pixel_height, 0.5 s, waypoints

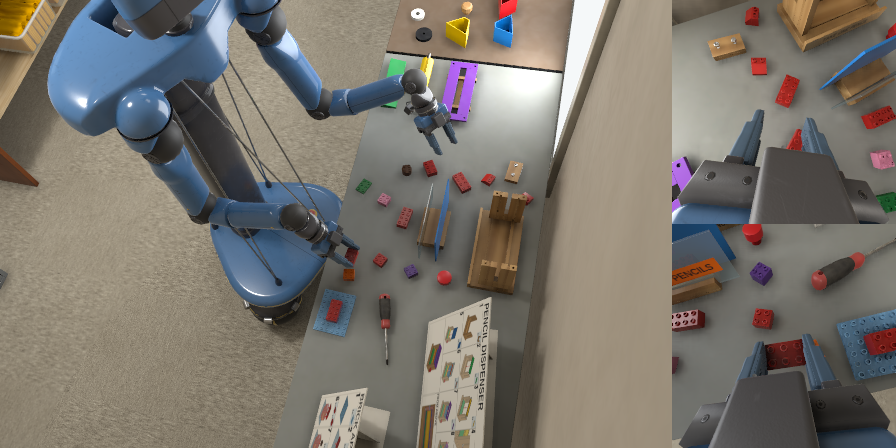R -172 1705 745, 63 75 -23, -35 1 -94, 46. L 124 1663 1075, 38 78 -50, -79 0 -61, 50. Base. Camera 1779, -11 89 44, 99 13 0

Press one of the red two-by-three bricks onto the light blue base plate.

R333298080499493500490 L444144116 B500500500
